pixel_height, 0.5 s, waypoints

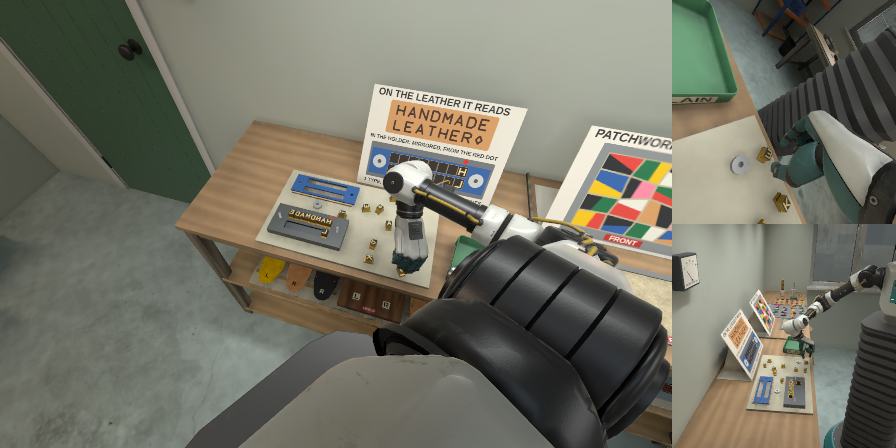R 169 671 352, -19 98 -5, 24 0 -97, 15, tips 15 26 124, 15 68 126, 7 43 74, -10 40 66, -21 39 60. Base. Head -38 55. Camera 739, 0 82 57, 100 0 0

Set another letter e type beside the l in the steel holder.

R401268037500500500492t500505500i500493500m500500500r500500499l500500500 B500500500
